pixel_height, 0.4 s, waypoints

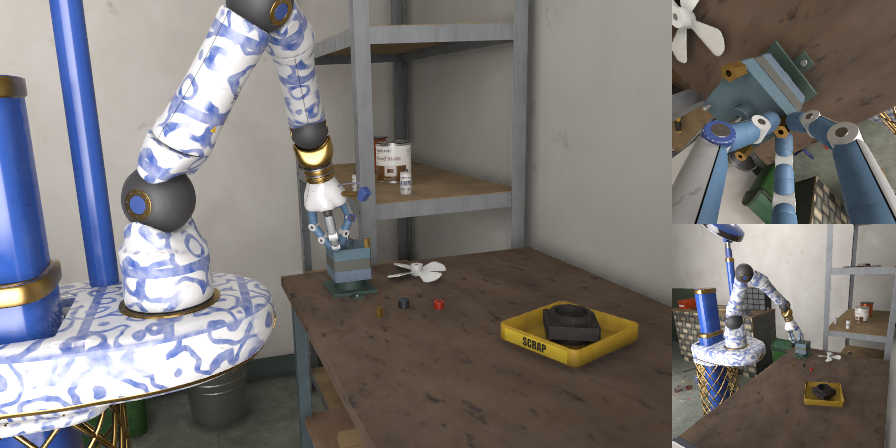R -15 303 1204, 16 96 24, -83 26 -49, 8, tips 0 -13 147, 10 5 147, -11 6 147. Base. Camera 420, -1 21 98, 100 5 0

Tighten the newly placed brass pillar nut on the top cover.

R334242117516603527492t500517491i480489486m522487485
